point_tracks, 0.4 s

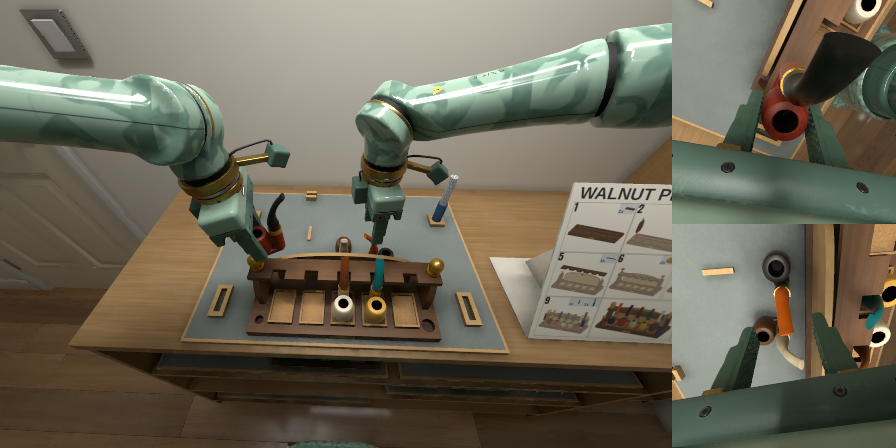R 73 5 478, 0 68 73, 12 73 -67, 50. L -127 30 406, 18 63 75, 21 72 -66, 39. Base. Camera 506, 0 -68 -73
0: (380.7, 174.9, 0.390)
1: (368.6, 213.0, 0.501)
2: (376.8, 239.7, 0.454)
10: (219.1, 187.2, 0.315)
11: (257.9, 255.8, 0.386)
12: (257.8, 228.1, 0.425)
base: (0.000, 0.000, 0.000)

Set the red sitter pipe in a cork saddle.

0: (380.7, 174.9, 0.389)
1: (368.6, 213.1, 0.501)
2: (376.7, 239.8, 0.454)
10: (228.8, 196.3, 0.303)
11: (270.9, 258.2, 0.383)
12: (261.0, 237.1, 0.412)
